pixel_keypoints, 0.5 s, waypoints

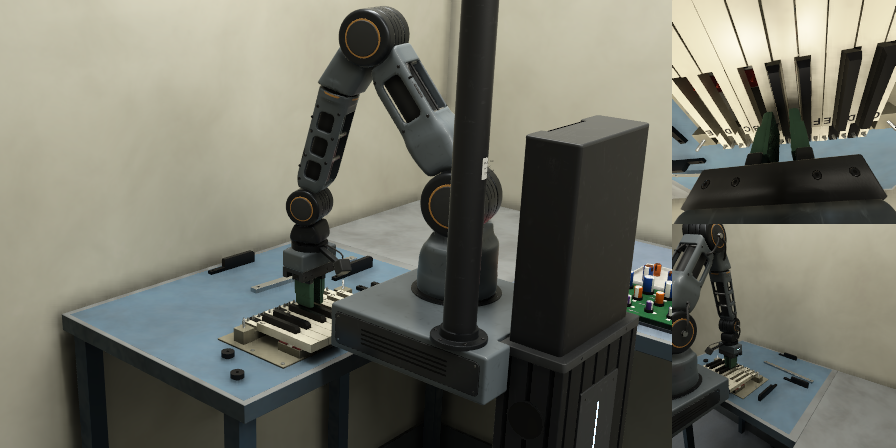R -51 141 1785, -1 95 32, -65 23 -72, 16. Base. Camera 735, 2 -95 -30

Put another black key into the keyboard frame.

R434488550438566555432579543
